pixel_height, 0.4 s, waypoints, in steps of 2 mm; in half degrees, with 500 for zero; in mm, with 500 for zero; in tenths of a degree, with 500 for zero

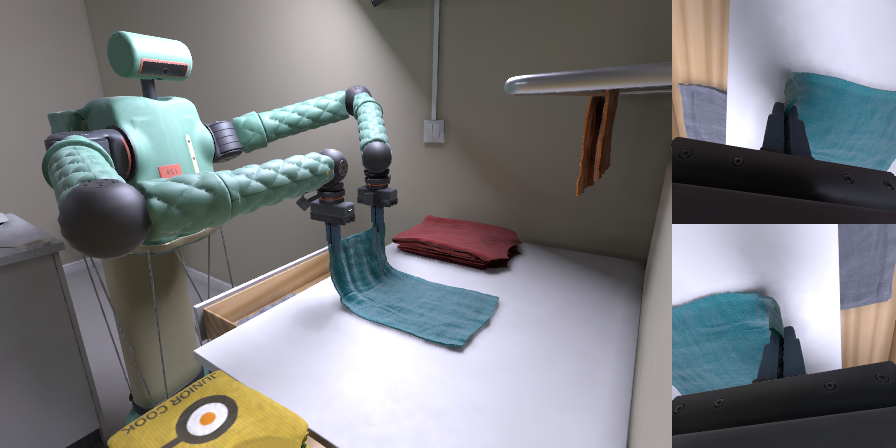R -20 336 914, 0 100 0, -77 0 64, 3. L 109 336 1069, 0 100 0, 77 0 -64, 3. Base. Camera 1285, -1 29 96, 100 4 0

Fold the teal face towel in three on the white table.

R334246474500500500497 L377227474500500500497 B500500500
